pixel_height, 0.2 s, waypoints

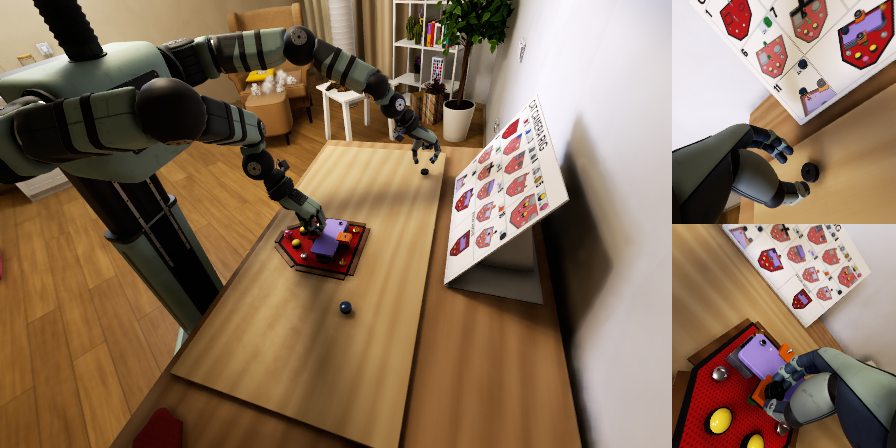R -119 520 579, 0 100 1, 91 1 -41, 18, tips 12 24 104, 20 56 105, 5 54 105, -8 35 48. L 215 526 854, 0 100 0, -100 0 -2, 34, tips 12 -16 105, 20 -63 105, 6 -62 106, -8 -34 55. Base. Camera 590, -8 66 75, 99 11 0

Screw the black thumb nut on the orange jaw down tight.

R311226070500500500485t503507498i499496499m500498499r500500500 L424159064500500500499t500500500i500500500m500500500r500500500 B500500500
